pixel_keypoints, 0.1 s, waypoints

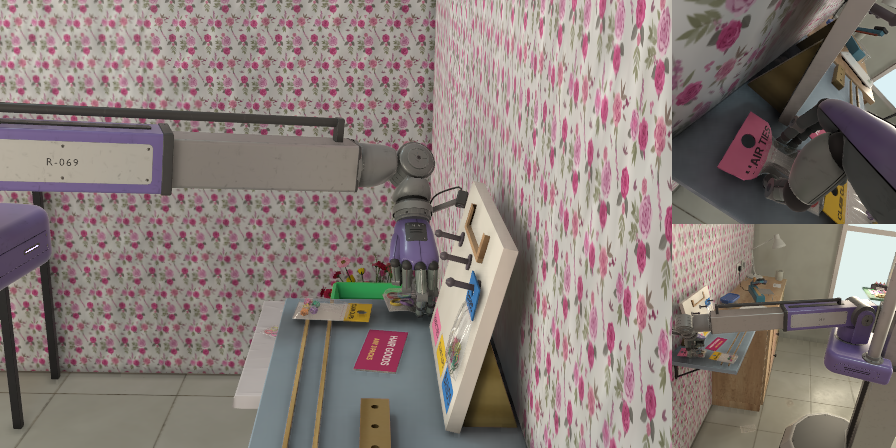R 141 128 1441, 1 96 29, 1 29 -96, 34, tips 15 20 121, 23 68 122, 7 71 122, -8 28 68, -17 31 59. Base. Camera 552, 0 -96 -28

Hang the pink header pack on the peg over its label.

R562479486573578484576594487t500501500i500499500m500498500r500502503l500501506 B500500500
